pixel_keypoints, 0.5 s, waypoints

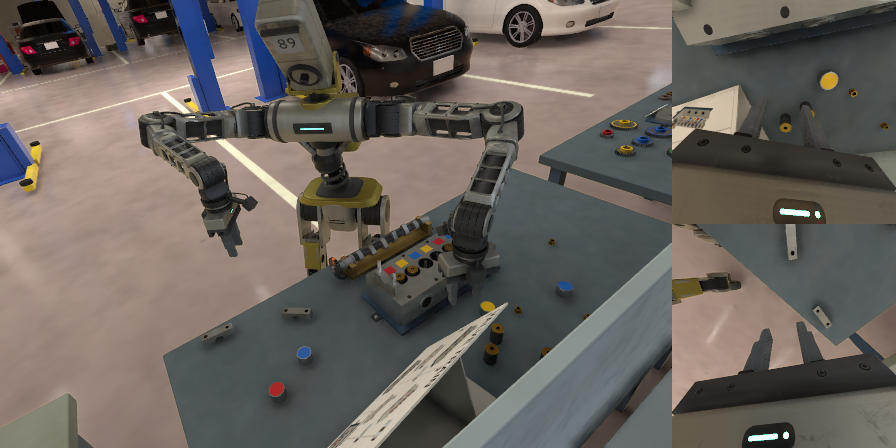R -254 57 917, 14 81 57, -5 58 -81, 35. L 287 160 812, 13 81 58, 98 -21 7, 45. Base. Camera 758, -14 -81 -57

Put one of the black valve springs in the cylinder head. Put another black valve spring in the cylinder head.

R384473500 L669581494674632499649647490 B500500500
